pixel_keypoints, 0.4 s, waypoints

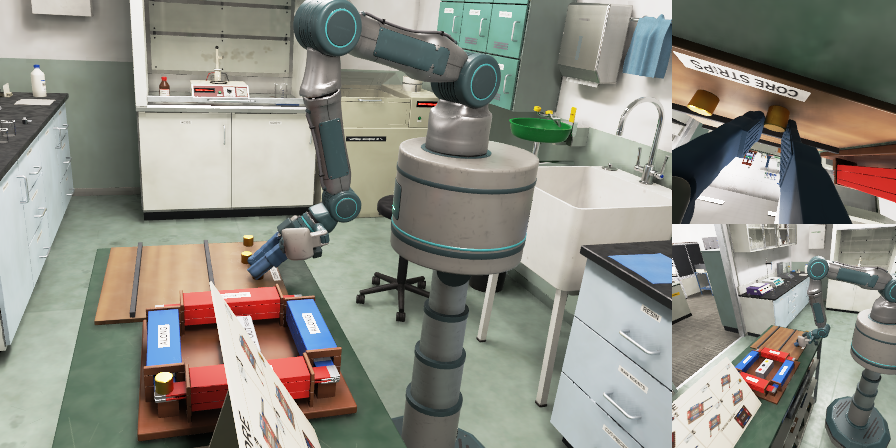R -182 105 1343, -78 62 4, 24 35 -90, 25. Base. Camera 1492, 6 -94 -35

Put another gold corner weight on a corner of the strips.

R460512497419560489419564506 B500499500
